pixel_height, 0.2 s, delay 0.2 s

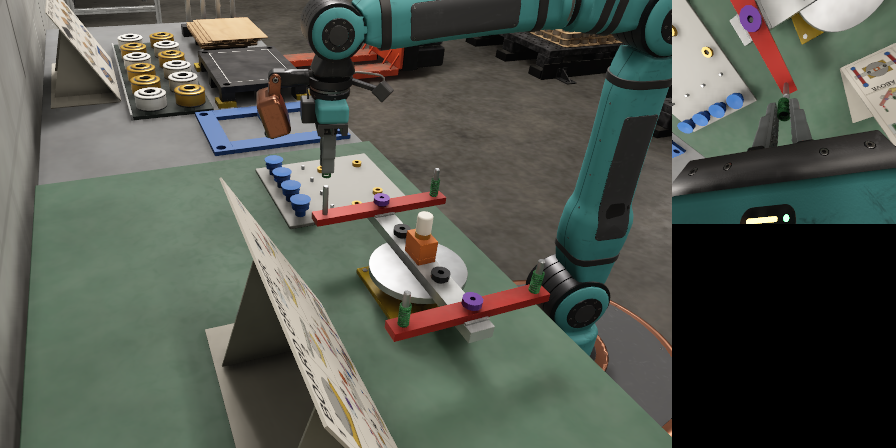R 4 444 878, 0 100 1, 13 1 -99, 16. Base. Camera 632, 2 54 84, 100 -4 0

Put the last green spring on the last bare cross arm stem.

R326167179499500500496
